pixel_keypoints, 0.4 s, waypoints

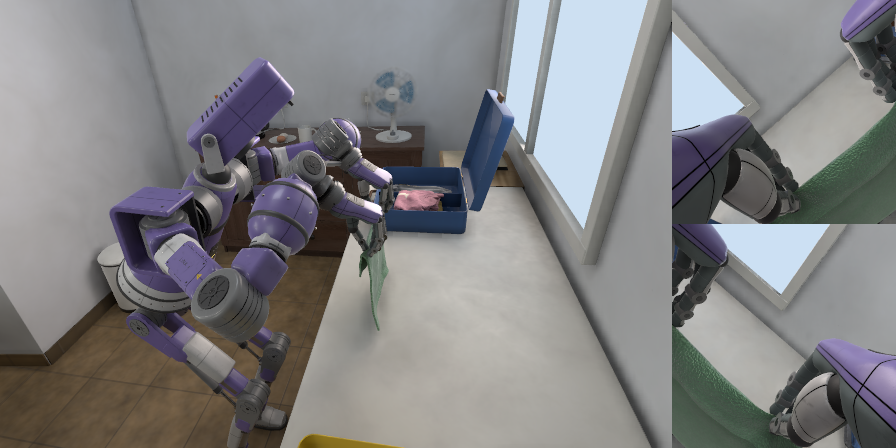R 74 48 849, 18 87 46, 98 -13 -13, 0, tips 15 38 124, 21 52 126, 4 51 126, -13 47 122. L 108 -31 985, 17 87 46, -91 -4 40, 0, tips 16 -36 125, 21 -52 126, 6 -51 125, -13 -47 122. Base. Camera 690, -7 -87 -49

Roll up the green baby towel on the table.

R525457500t505536481i497478489m501488494r500501500 L535414500539480499544480502t504462480i497524488m499511494r500500500 B500500500
